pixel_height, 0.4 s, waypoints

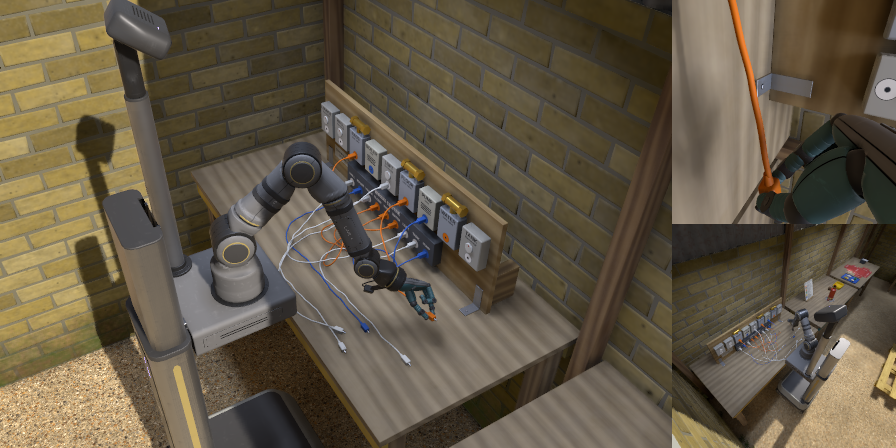R 229 1225 1142, 43 65 -62, 81 1 58, 4, tips 13 26 104, 13 47 106, 6 37 53. Base. Camera 1318, -1 63 78, 100 1 0

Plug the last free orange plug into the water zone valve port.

R425282175502447505497t501511497i502489496m500500500 B500500500
